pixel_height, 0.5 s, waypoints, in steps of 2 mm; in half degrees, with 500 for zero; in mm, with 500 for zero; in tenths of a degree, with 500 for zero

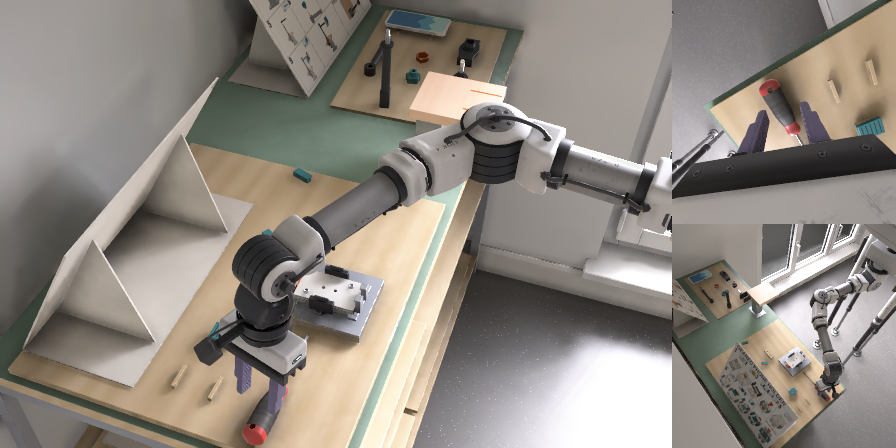R -109 920 616, -10 99 -13, -81 -1 59, 44. Base. Camera 1841, 0 70 72, 100 0 0

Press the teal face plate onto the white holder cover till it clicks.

R251360463479562525500 B500500500
